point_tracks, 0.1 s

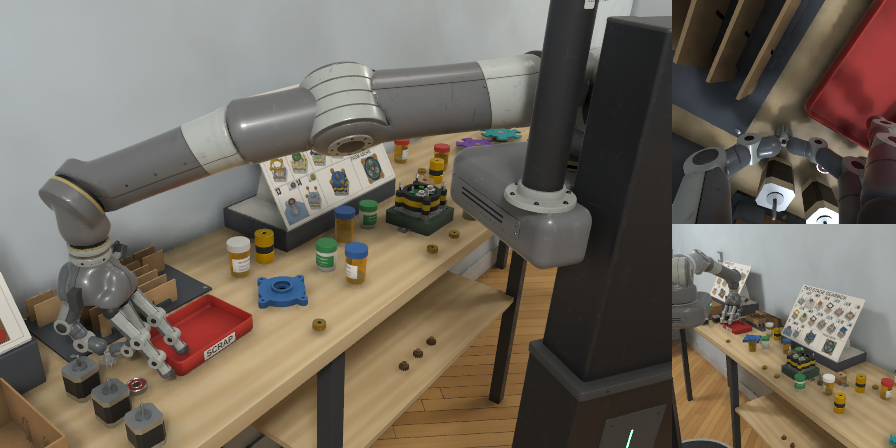R -369 207 983, -2 90 44, 99 8 -13, 6, tips 0 -16 158, 30 111 168, 0 13 160, -30 111 168. Base. Camera 647, 1 -90 -44
0: (95.9, 287.8, 0.930)
1: (100.2, 350.0, 0.985)
2: (115.0, 351.7, 0.981)
3: (0.000, -0.016, 0.158)
4: (0.030, 0.111, 0.168)
5: (0.000, 0.013, 0.160)
6: (-0.030, 0.111, 0.168)
base: (0.000, 0.000, 0.000)

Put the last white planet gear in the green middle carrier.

0: (95.7, 285.7, 0.928)
1: (101.6, 348.3, 0.982)
2: (113.2, 349.7, 0.980)
3: (0.000, -0.013, 0.156)
4: (0.030, 0.103, 0.173)
5: (0.000, 0.007, 0.157)
6: (-0.030, 0.103, 0.173)
